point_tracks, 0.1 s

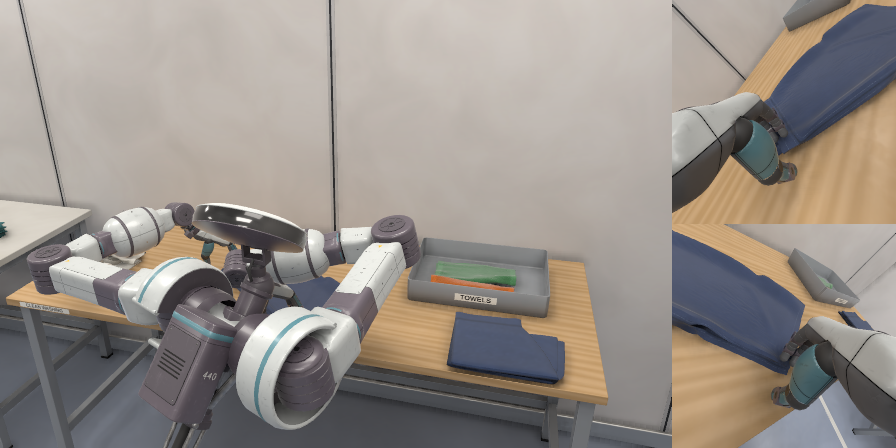R -174 297 1772, 2 92 39, 88 -21 44, 52, tips 21 22 153, 30 94 154, 6 94 154. L -412 154 2093, 2 92 40, -88 21 -43, 52, tips 21 -22 153, 30 -94 154, 6 -95 154. Base. Camera 1799, -2 -92 -40
0: (275.2, 286.2, 1.725)
1: (266.7, 324.4, 1.756)
2: (288.5, 317.8, 1.788)
3: (0.021, 0.022, 0.153)
4: (0.030, 0.094, 0.154)
5: (0.006, 0.094, 0.154)
10: (216.4, 235.5, 2.045)
11: (210.1, 268.4, 2.078)
12: (229.5, 263.5, 2.109)
13: (0.021, -0.022, 0.153)
14: (0.030, -0.094, 0.154)
15: (0.006, -0.095, 0.154)
base: (0.000, 0.000, 0.000)

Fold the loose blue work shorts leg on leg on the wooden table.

0: (269.8, 287.6, 1.719)
1: (261.3, 325.9, 1.750)
2: (283.3, 319.2, 1.781)
10: (212.3, 235.7, 2.038)
11: (206.1, 268.7, 2.070)
12: (225.6, 263.9, 2.101)
14: (0.030, -0.095, 0.154)
15: (0.006, -0.094, 0.154)
